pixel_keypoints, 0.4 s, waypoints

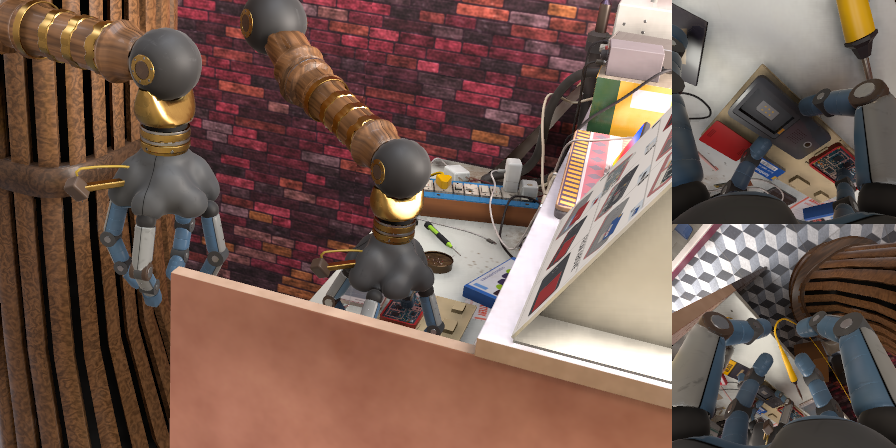R -220 72 1162, -9 90 42, 21 -39 89, 50, tips 0 -35 179, 35 0 178, 0 34 179, -34 0 179. L 65 179 1356, -8 90 42, -93 -22 30, 53, tips 0 37 169, 131 0 168, 0 -36 168, -132 0 168. Base. Camera 739, 8 -91 -41

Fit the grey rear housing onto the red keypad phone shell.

R329454500319600502338565498i499501500m500500499r500500500 L552558497526657495563672498t500480487i490500507m500527484r512500507 B500500500
